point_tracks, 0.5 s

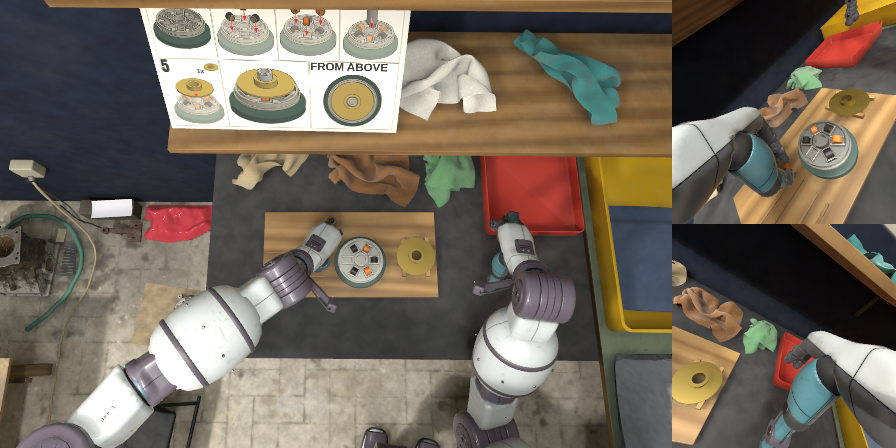R 352 67 1060, 0 26 97, 19 -95 25, 119, tips 21 -14 152, 30 130 154, 6 130 155. L -25 70 1129, 0 26 97, -44 87 -23, 1, tips 21 -42 153, 24 -72 155, 9 -56 79. Base. Camera 1209, 0 -26 -97
0: (513.8, 241.4, 0.944)
1: (490.7, 284.1, 1.042)
2: (497.4, 223.5, 1.077)
3: (0.021, -0.014, 0.152)
4: (0.030, 0.130, 0.154)
5: (0.006, 0.130, 0.155)
10: (323.0, 241.7, 1.013)
11: (322.2, 256.8, 1.127)
12: (326.2, 248.9, 1.132)
13: (0.021, -0.042, 0.153)
14: (0.024, -0.072, 0.155)
15: (0.009, -0.056, 0.079)
base: (0.000, 0.000, 0.000)

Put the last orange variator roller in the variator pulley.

10: (341.8, 242.7, 1.013)
11: (340.4, 257.9, 1.127)
12: (341.4, 249.6, 1.132)
13: (0.022, -0.050, 0.150)
14: (0.025, -0.063, 0.152)
